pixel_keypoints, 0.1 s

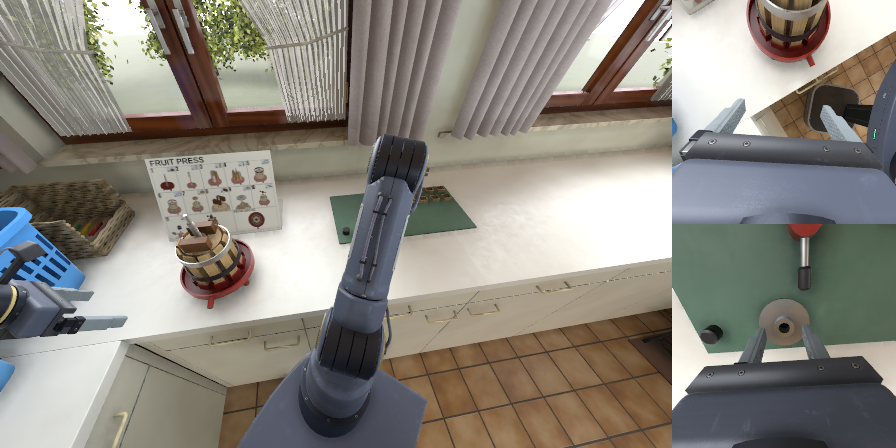R 161 -14 861, 0 69 72, 99 -11 11, 52. L -479 171 455, 19 36 91, 90 32 -31, 110. Base. Head -59 46. Camera 664, 0 -69 -72

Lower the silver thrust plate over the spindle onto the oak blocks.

R544463517 L176622500 B500500500
